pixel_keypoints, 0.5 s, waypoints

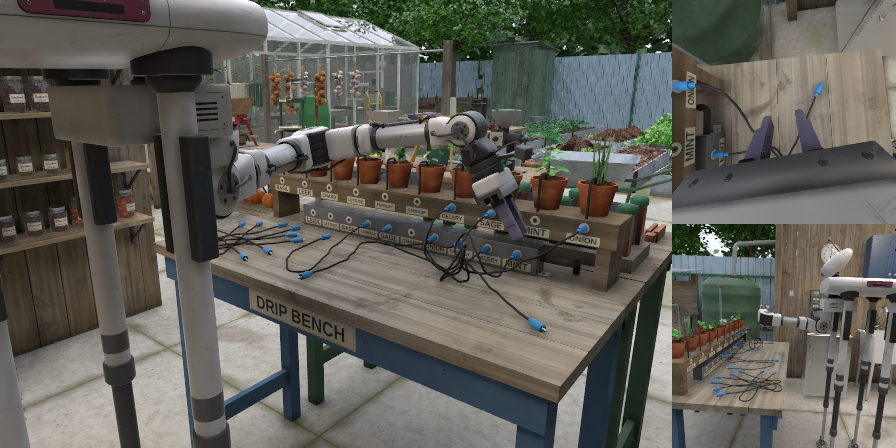R 355 13 1016, 44 90 -4, -54 23 -81, 31. Base. Camera 438, -1 -97 -26

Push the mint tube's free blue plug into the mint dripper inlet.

R676517464705607430682613453
